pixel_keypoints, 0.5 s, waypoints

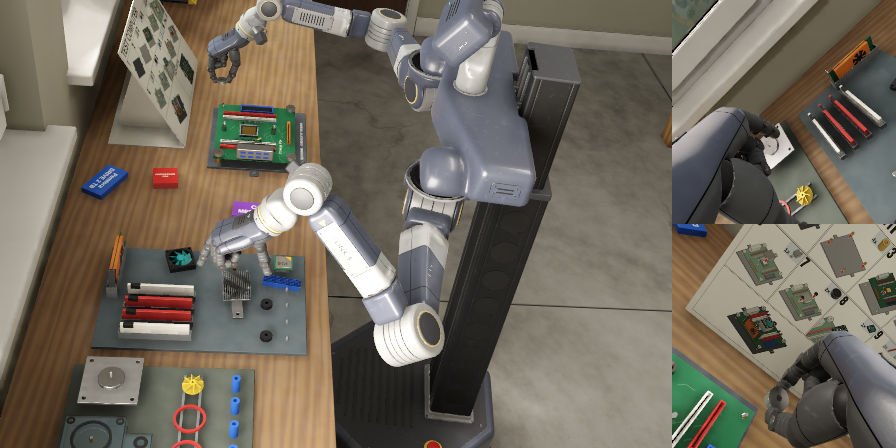R -296 -380 2166, -11 74 66, -98 1 -17, 8, tips 16 32 124, 15 64 126, 7 45 63, -10 43 56, -22 42 51. L -180 73 1467, -12 75 65, 99 14 2, 72, tips 15 13 123, 15 -106 123, 6 -43 74, -10 -40 66, -21 -39 59. Base. Camera 1293, 11 -74 -66

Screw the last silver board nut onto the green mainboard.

R388240512391300512384299512t500511497i501486495m500499500r500500500l500500500 L401484500426567500371555500t500500500i500499500m500500500r500500499l501500499 B500500500
